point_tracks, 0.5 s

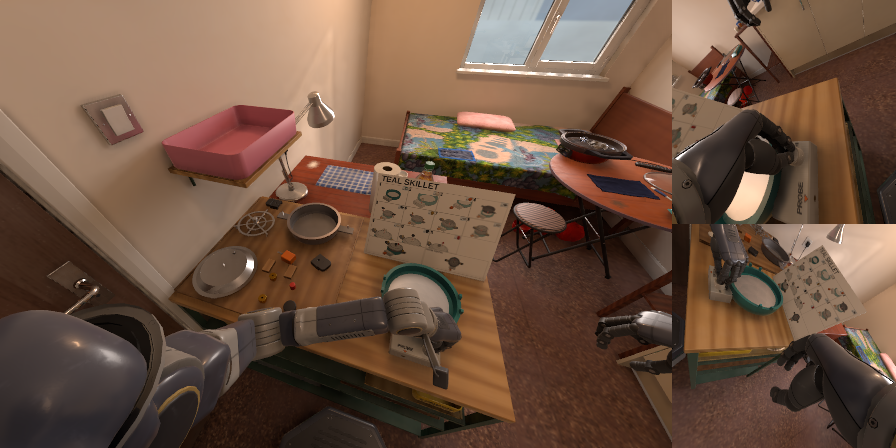R 567 256 444, 0 72 70, -54 -59 60, 34, tips 15 23 124, 24 71 125, 6 72 125, -10 41 66, -21 39 60. L 240 300 554, 1 72 69, -98 15 -13, 0, tips 16 -40 125, 24 -52 126, 6 -52 125, -10 -40 66, -21 -39 59. Base. Camera 676, 0 -72 -69
0: (687.4, 328.5, 0.360)
1: (639.5, 365.2, 0.428)
2: (603.8, 339.8, 0.460)
3: (0.015, 0.023, 0.124)
4: (0.024, 0.071, 0.125)
5: (0.006, 0.072, 0.125)
6: (-0.010, 0.041, 0.066)
7: (-0.021, 0.039, 0.060)
10: (448.5, 324.9, 0.471)
11: (428.4, 345.4, 0.553)
12: (435.8, 343.6, 0.555)
13: (0.016, -0.040, 0.125)
14: (0.024, -0.052, 0.126)
15: (0.006, -0.052, 0.125)
16: (-0.010, -0.040, 0.066)
17: (-0.021, -0.039, 0.059)
base: (0.000, 0.000, 0.000)

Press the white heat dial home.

0: (686.9, 328.4, 0.361)
1: (639.2, 365.1, 0.428)
2: (603.6, 339.8, 0.461)
3: (0.015, 0.022, 0.124)
10: (445.2, 328.8, 0.485)
11: (425.7, 348.3, 0.567)
12: (432.9, 346.6, 0.570)
13: (0.017, -0.057, 0.119)
14: (0.022, -0.043, 0.122)
15: (0.006, -0.045, 0.121)
16: (-0.010, -0.041, 0.061)
17: (-0.020, -0.040, 0.055)
